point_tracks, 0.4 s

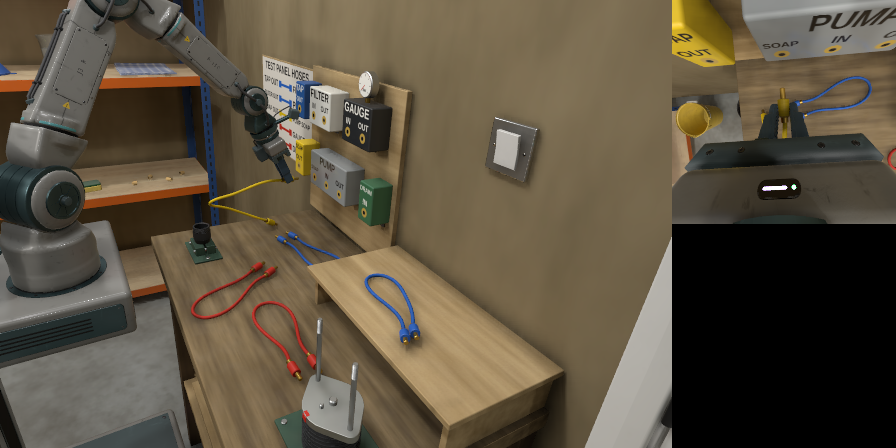R -132 -126 1194, 33 74 58, 48 40 -78, 15. Camera 582, 5 -90 -43
0: (266.7, 137.0, 1.124)
1: (282.9, 173.4, 1.208)
2: (288.1, 177.7, 1.180)

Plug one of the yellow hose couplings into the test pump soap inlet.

0: (270.0, 137.3, 1.128)
1: (287.4, 174.3, 1.206)
2: (290.4, 176.7, 1.190)
